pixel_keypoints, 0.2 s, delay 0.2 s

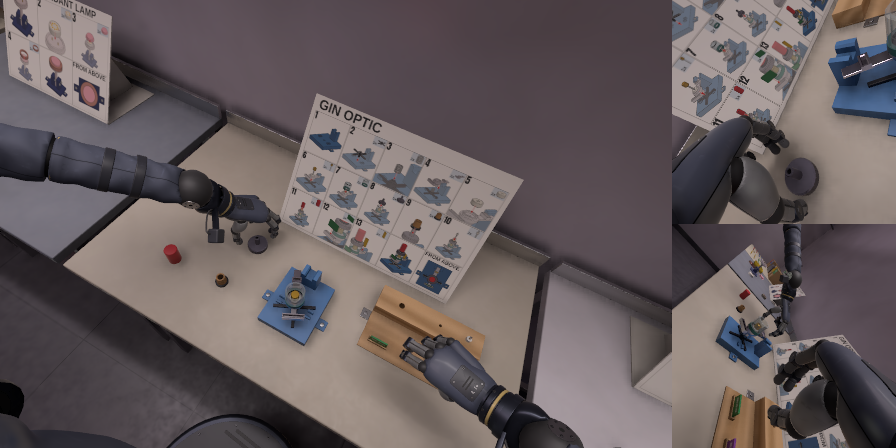R 144 243 606, -25 10 96, -69 -72 -10, 24, tips 15 27 124, 24 66 126, 6 66 126, -10 40 66, -21 39 60. L -196 29 832, -12 57 81, -92 25 -31, 65, tips 15 -7 124, 24 -87 125, 6 -87 126, -10 -40 66, -22 -39 59. Camera 1647, 12 -56 -82

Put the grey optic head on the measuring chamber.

R618737500586712500572690501t500500500i500499500m499500500r500500500l500500499 L417485536402534531438520533t500500500i500500500m500500500r500500500l500500499
